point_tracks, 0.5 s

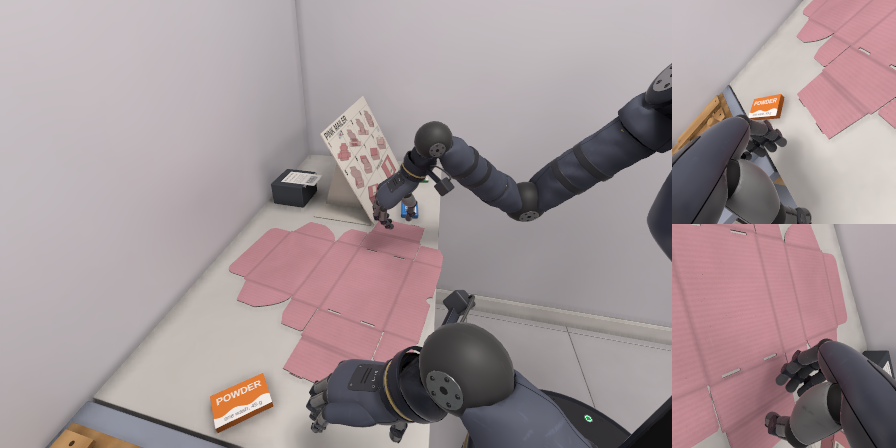R 155 -10 795, 29 57 77, -94 33 12, 31, tips 15 24 124, 21 70 125, 4 70 125, -12 71 122, -28 72 109. L 37 257 429, 8 84 53, 88 19 -43, 76, tips 15 -3 124, 21 -93 125, 4 -95 125, -12 -96 122, -27 -94 108. Base. Camera 543, -4 -83 -56
0: (390.1, 187.2, 0.703)
1: (408.1, 215.6, 0.792)
2: (388.1, 222.5, 0.798)
3: (0.015, 0.024, 0.124)
4: (0.021, 0.070, 0.125)
5: (0.004, 0.070, 0.125)
6: (-0.012, 0.071, 0.122)
7: (-0.028, 0.072, 0.109)
10: (359.4, 360.7, 0.366)
11: (397.5, 433.7, 0.409)
12: (331.0, 400.9, 0.450)
13: (0.015, -0.003, 0.124)
14: (0.021, -0.093, 0.125)
15: (0.004, -0.095, 0.125)
16: (-0.012, -0.096, 0.122)
17: (-0.027, -0.094, 0.108)
base: (0.000, 0.000, 0.000)

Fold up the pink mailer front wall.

0: (358.1, 184.8, 0.747)
1: (378.2, 212.1, 0.837)
2: (359.5, 218.5, 0.843)
4: (0.021, 0.071, 0.125)
7: (-0.027, 0.072, 0.109)
10: (307.3, 308.6, 0.446)
11: (329.9, 377.5, 0.484)
12: (307.5, 356.0, 0.522)
13: (0.015, -0.021, 0.124)
14: (0.021, -0.072, 0.125)
15: (0.004, -0.072, 0.125)
16: (-0.012, -0.072, 0.122)
17: (-0.027, -0.074, 0.109)
